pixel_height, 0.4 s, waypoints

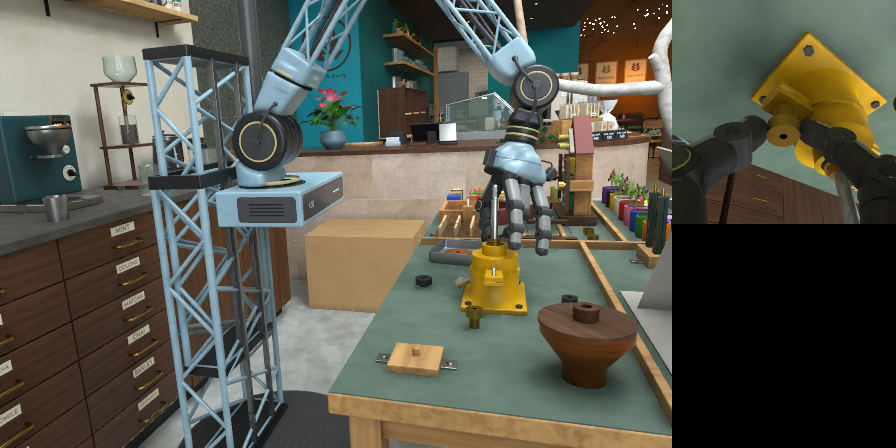R 297 241 939, -28 95 -13, 30 -4 -95, 24, tips 0 -25 176, 30 94 176, 0 22 178, -30 95 176. Camera 349, -1 21 98, 100 6 0

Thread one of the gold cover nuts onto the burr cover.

R495233107499429500507t500496500i500504498m500505500r500504498
